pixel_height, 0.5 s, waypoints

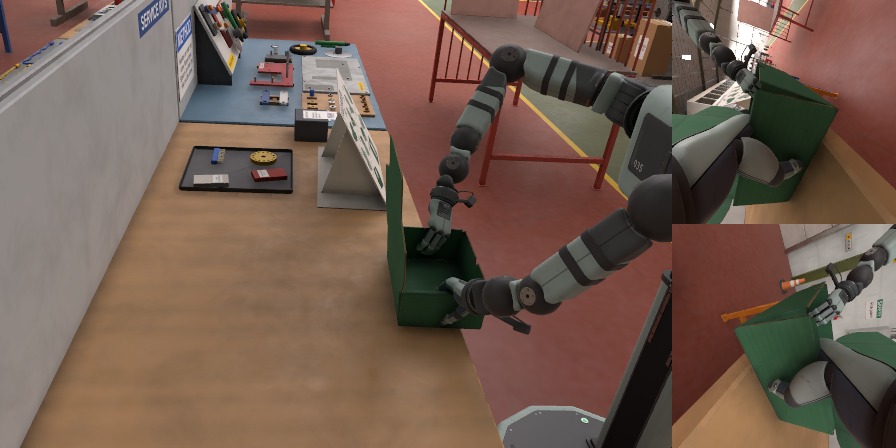R 257 719 1169, -40 91 -3, 4 -2 -100, 3, tips 12 29 103, 17 45 105, 3 45 105, -10 45 102. L 261 720 932, -40 90 18, 0 20 -98, 5, tips 13 -25 104, 18 -41 103, 4 -43 103, -10 -46 101. Base. Camera 747, 3 49 87, 100 -7 0

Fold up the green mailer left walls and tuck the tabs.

R424250025500500500497t505535479i499478488m501490495r500496498 L442319012494498501495t503473489i499507496m500501499r500502500 B500500500
